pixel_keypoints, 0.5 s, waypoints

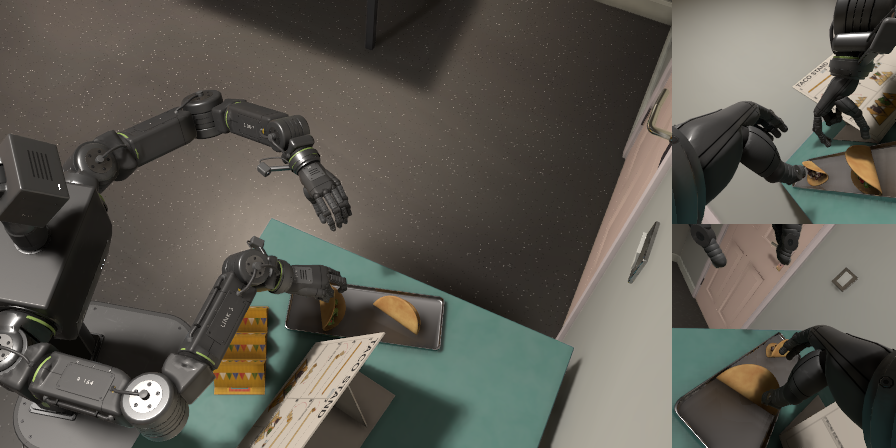R -25 131 1663, 28 46 84, 95 -23 -20, 55, tips 13 5 105, 20 72 106, 5 73 105, -8 34 55, -17 33 50. L -15 -5 1655, 34 89 31, -35 -18 92, 52, tips 13 -7 104, 17 -71 105, 3 -71 105, -10 -71 102, -23 -73 92. Base. Camera 1592, 0 -50 -87

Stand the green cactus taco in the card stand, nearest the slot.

R468562505471604505504593505t500504500i500497500m500497500r500500501l500499500 L471413500485490502498500498t500500500m500500500r500500500l500500500 B500500500
